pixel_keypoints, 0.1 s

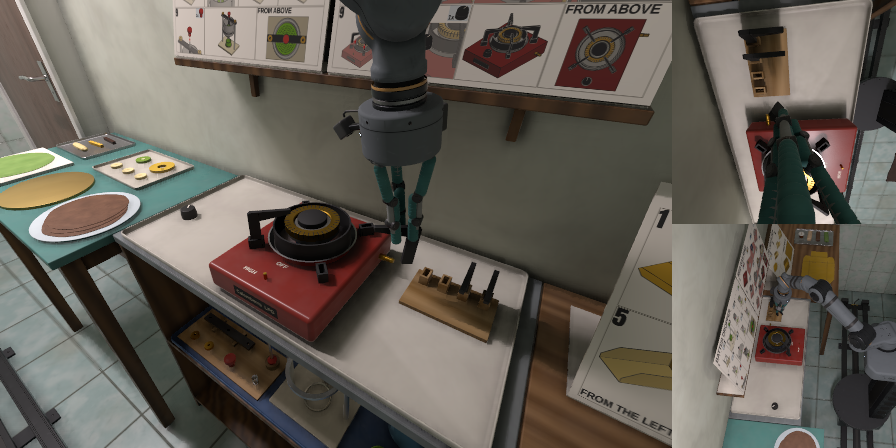R 106 12 488, 15 79 59, 8 59 -80, 14. Base. Camera 434, 0 -83 -56

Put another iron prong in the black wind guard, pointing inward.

R538396519544500487543511511 B500500500
